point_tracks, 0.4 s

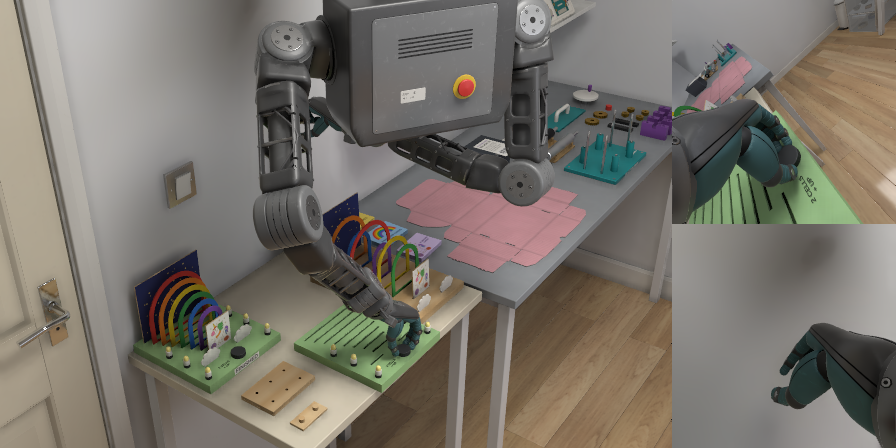R -97 -227 2075, -73 41 55, -46 -89 6, 11, tips 15 29 124, 15 65 126, 6 44 74, -10 40 66. L 147 271 1927, 2 86 51, -75 35 -57, 26, tips 15 -26 124, 24 -68 125, 6 -66 125, -10 -42 59. Base. Camera 1244, -3 -86 -50
0: (330.7, 102.9, 2.009)
1: (297.1, 133.1, 2.074)
2: (291.2, 121.7, 2.076)
3: (0.015, 0.029, 0.124)
4: (0.015, 0.065, 0.126)
5: (0.006, 0.044, 0.074)
6: (-0.010, 0.040, 0.066)
10: (402.3, 301.6, 1.866)
11: (394.1, 350.3, 1.915)
12: (408.6, 341.4, 1.940)
13: (0.015, -0.026, 0.124)
14: (0.024, -0.068, 0.125)
15: (0.006, -0.066, 0.125)
16: (-0.010, -0.042, 0.059)
base: (0.000, 0.000, 0.000)

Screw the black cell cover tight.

0: (330.9, 102.9, 2.009)
1: (297.3, 133.2, 2.074)
2: (291.3, 121.6, 2.076)
6: (-0.010, 0.041, 0.065)
10: (401.9, 301.6, 1.867)
11: (394.5, 345.5, 1.929)
12: (408.4, 346.6, 1.925)
13: (0.017, -0.054, 0.114)
14: (0.022, -0.053, 0.121)
15: (0.006, -0.056, 0.121)
16: (-0.010, -0.042, 0.057)
